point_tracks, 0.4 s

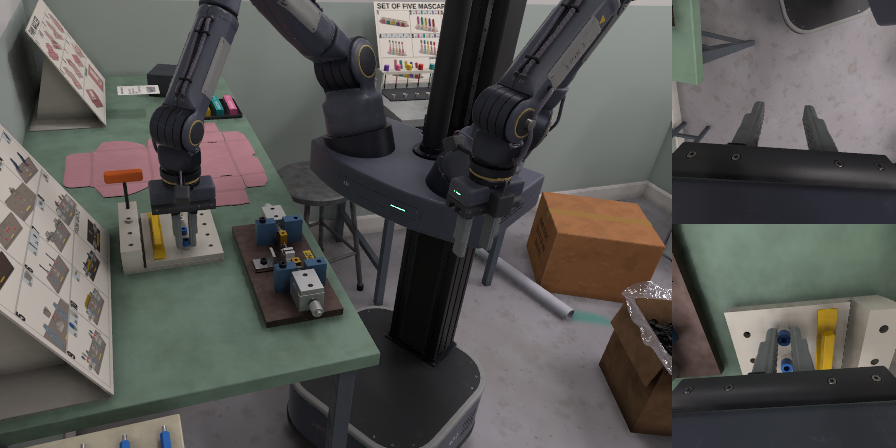R -282 29 1047, -8 85 53, -94 12 -33, 14. L 223 34 907, -7 85 52, 89 -18 42, 44. Base. Camera 633, 7 -85 -52
0: (180.6, 182.0, 0.984)
1: (194.1, 237.5, 1.053)
2: (175.6, 239.8, 1.042)
10: (487.8, 177.9, 0.844)
11: (487.1, 239.9, 0.920)
12: (456.4, 247.7, 0.894)
base: (0.000, 0.000, 0.000)

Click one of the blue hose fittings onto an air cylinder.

0: (183.4, 162.1, 0.958)
1: (193.3, 220.8, 1.025)
2: (182.0, 222.1, 1.018)
10: (487.7, 177.9, 0.844)
11: (486.9, 239.9, 0.920)
12: (456.2, 247.7, 0.894)
